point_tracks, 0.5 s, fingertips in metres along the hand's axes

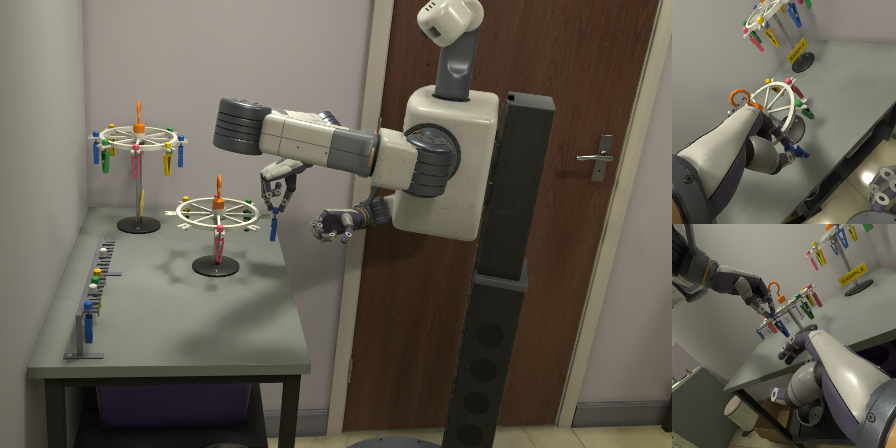R -10 30 1799, -9 53 -84, -96 -27 -7, 44, tips 15 17 124, 24 76 125, 7 76 126, -10 40 66, -21 39 60. L -140 -42 1709, -9 93 36, 99 13 -8, 2, tips 16 -35 125, 15 -61 125, 7 -44 66, -10 -42 59, -22 -41 53. Base. Camera 748, 10 -93 -36
0: (335.2, 209.9, 1.900)
1: (343.4, 238.4, 1.801)
2: (318.6, 231.5, 1.797)
3 thumb: (0.015, 0.017, 0.124)
4 index: (0.024, 0.076, 0.125)
5 middle: (0.007, 0.076, 0.126)
6 ring: (-0.010, 0.040, 0.066)
7 little: (-0.021, 0.039, 0.060)
10: (278.9, 155.7, 1.666)
11: (280.1, 205.6, 1.708)
12: (270.8, 204.4, 1.709)
13 thumb: (0.016, -0.035, 0.125)
14 index: (0.015, -0.061, 0.125)
15 middle: (0.007, -0.044, 0.066)
16 ring: (-0.010, -0.042, 0.059)
17 little: (-0.022, -0.041, 0.053)
base: (0.000, 0.000, 0.000)

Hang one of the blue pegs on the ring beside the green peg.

0: (335.2, 209.9, 1.900)
1: (343.3, 238.4, 1.801)
2: (318.7, 231.6, 1.797)
4 index: (0.023, 0.076, 0.125)
5 middle: (0.007, 0.077, 0.125)
10: (271.4, 155.1, 1.661)
11: (273.5, 204.9, 1.704)
12: (265.0, 204.1, 1.705)
13 thumb: (0.017, -0.042, 0.123)
14 index: (0.016, -0.054, 0.123)
15 middle: (0.007, -0.045, 0.066)
16 ring: (-0.010, -0.041, 0.059)
17 little: (-0.021, -0.041, 0.053)
